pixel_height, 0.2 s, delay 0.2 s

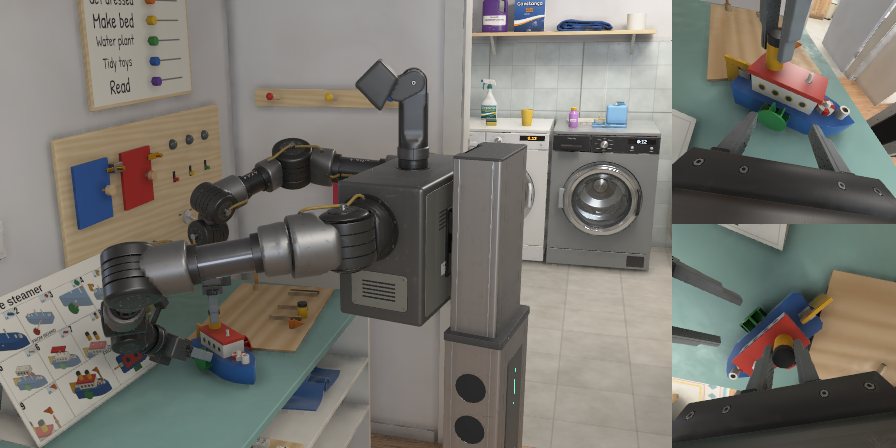R -309 672 1675, 0 100 0, -18 0 98, 27. L -342 723 1578, 51 53 67, 80 0 -60, 72. Base. Camera 792, -1 26 97, 100 2 0

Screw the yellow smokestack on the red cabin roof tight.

R213314119500577500473 L194351069 B500500500
